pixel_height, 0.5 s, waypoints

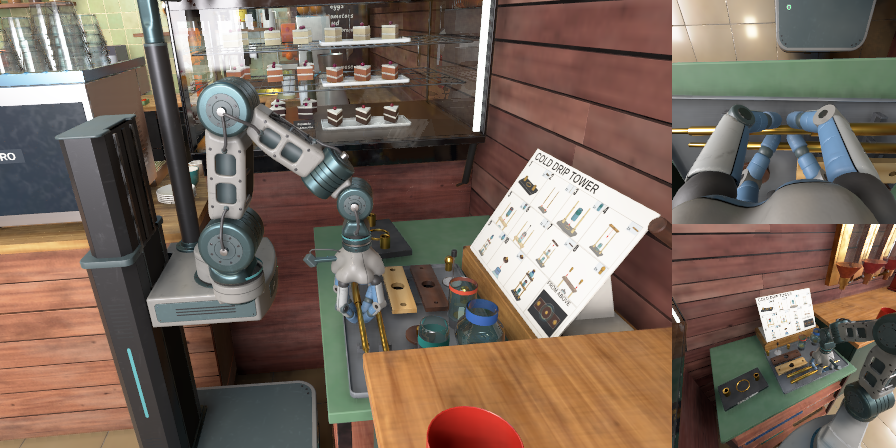R 26 584 839, 1 100 -1, 67 0 75, 18, tips 0 -18 156, 18 0 157, 0 19 157, -19 0 157. Camera 625, -2 41 91, 100 4 0

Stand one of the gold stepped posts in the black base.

R395255135483446468485t500509495i486500492m500485492r515500492
